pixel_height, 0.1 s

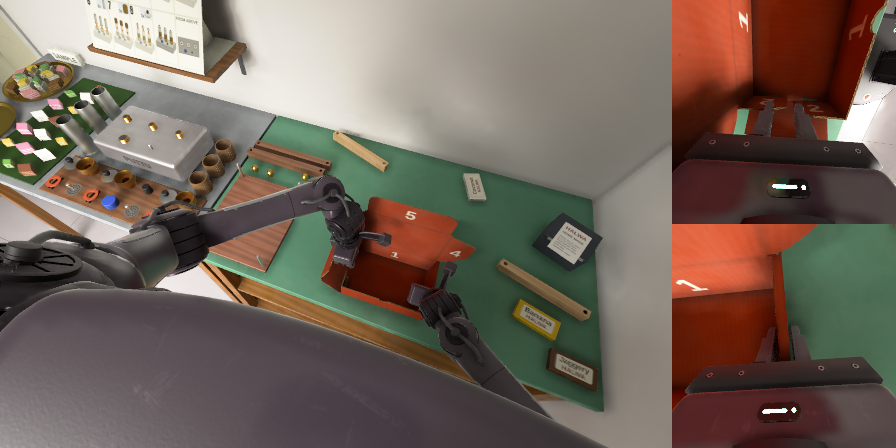R 251 814 262, 17 87 45, 94 -1 -34, 20. L 46 761 344, 13 99 3, -33 7 -94, 29. Base. Camera 839, 0 86 51, 100 0 0

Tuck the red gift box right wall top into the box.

R429292027504499500490 L350261063497500502501 B500500500
